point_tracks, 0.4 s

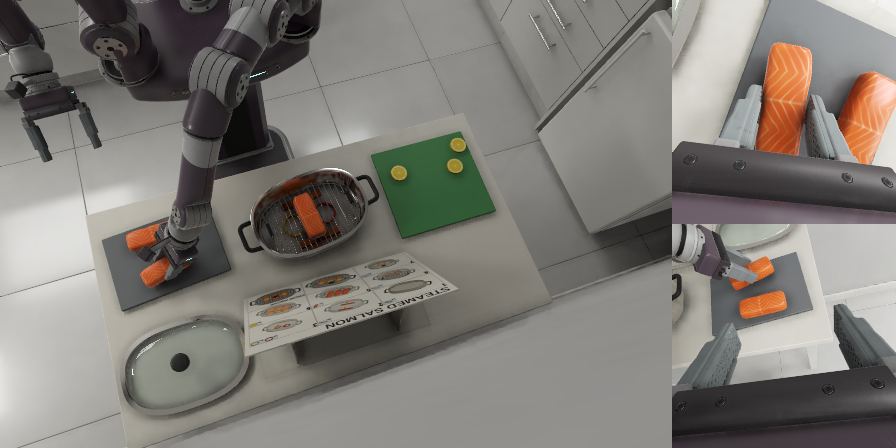R -563 -159 974, 24 91 34, -95 29 -11, 94. L -400 97 1079, -49 55 68, -57 -79 23, 45. Base. Camera 1128, 6 -32 -95
0: (44.4, 91.1, 0.933)
1: (97.2, 140.7, 0.981)
2: (42.8, 155.3, 0.968)
10: (178.1, 237.5, 0.997)
11: (158.4, 253.1, 1.086)
12: (171.6, 275.4, 1.071)
base: (0.000, 0.000, 0.000)

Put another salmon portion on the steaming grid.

0: (44.5, 90.8, 0.933)
1: (97.2, 140.5, 0.981)
2: (42.8, 155.0, 0.968)
10: (178.1, 220.0, 0.948)
11: (158.8, 245.6, 1.031)
12: (177.6, 263.8, 1.021)
